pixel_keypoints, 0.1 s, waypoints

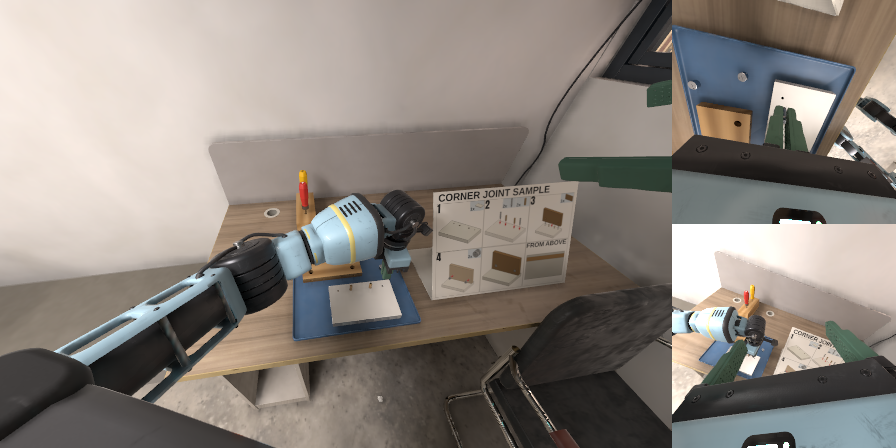R 266 -87 206, -29 -26 92, 79 -62 7, 110. L 134 131 600, 0 75 66, 11 65 -75, 5. Base. Camera 579, 0 -76 -66

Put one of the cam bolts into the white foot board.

R948304494735420497833296497 L556525502549576507547568497 B500500500
